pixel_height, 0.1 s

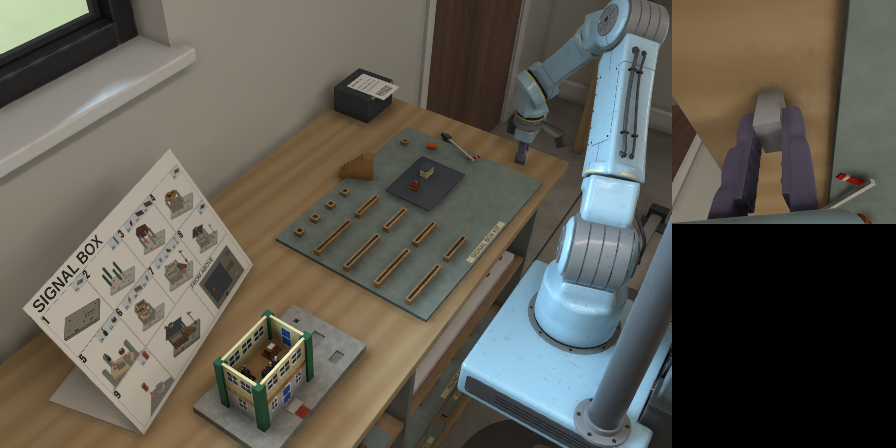R 442 1032 1361, 0 100 0, -51 0 -86, 15. Base. Camera 1062, 0 68 73, 100 0 0

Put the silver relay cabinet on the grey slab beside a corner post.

R521151039500500500493 B500500500
